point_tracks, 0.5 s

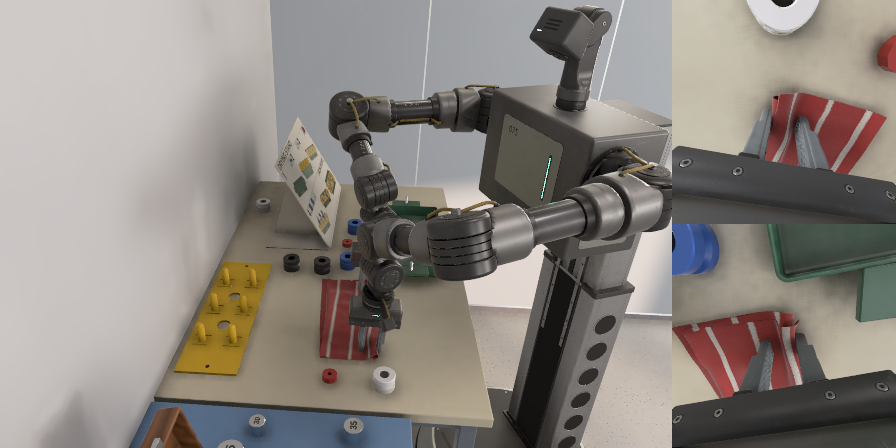R 86 163 1383, -8 87 49, 100 8 1, 28. L 77 272 1190, -8 86 50, -100 -9 0, 28. Base. Camera 838, 0 -87 -49
0: (373.3, 246.7, 1.323)
1: (358.9, 284.9, 1.383)
2: (377.3, 286.4, 1.383)
10: (375.5, 302.3, 1.130)
11: (358.4, 343.8, 1.190)
12: (380.0, 345.7, 1.190)
base: (0.000, 0.000, 0.000)

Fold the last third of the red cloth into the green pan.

0: (371.4, 247.6, 1.326)
1: (358.2, 285.3, 1.385)
2: (368.8, 286.8, 1.385)
10: (374.1, 303.6, 1.131)
11: (358.9, 344.6, 1.190)
12: (371.0, 346.2, 1.191)
